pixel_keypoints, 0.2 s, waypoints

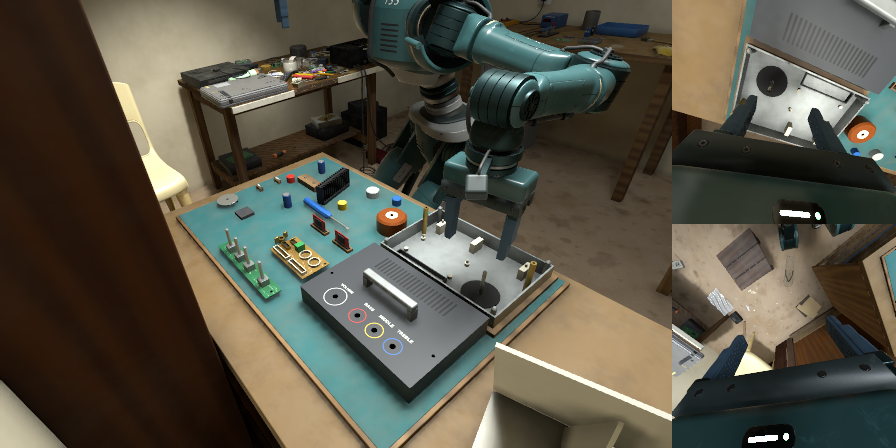R -156 -594 1137, 6 81 58, 24 55 -80, 110. L 209 23 580, 5 82 57, -73 -36 58, 72. Base. Camera 477, -6 -81 -58

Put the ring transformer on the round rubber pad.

R440132500 L626389554586485533645504565 B500500500
